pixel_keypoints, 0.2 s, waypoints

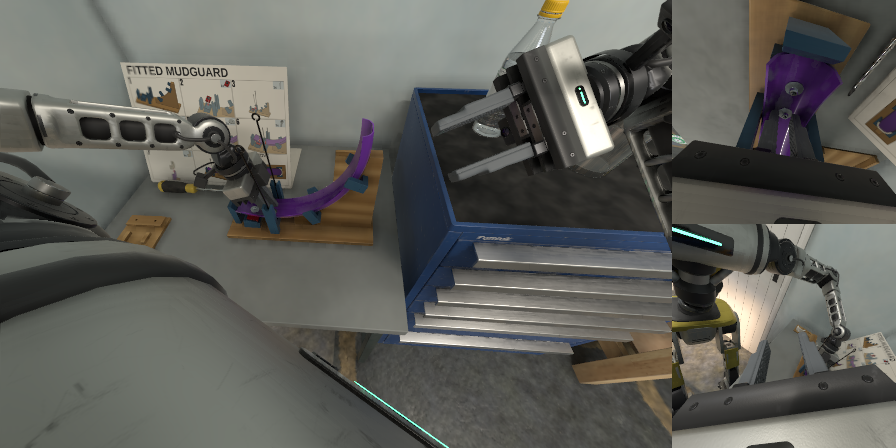R 121 -76 245, -93 36 6, -36 -93 -2, 40. L -156 -42 584, 34 57 75, 6 -80 59, 16. Base. Head 31 53. Camera 1261, 0 -60 -80

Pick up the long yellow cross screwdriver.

R733318500628428500607345500 L399408472 B500500500
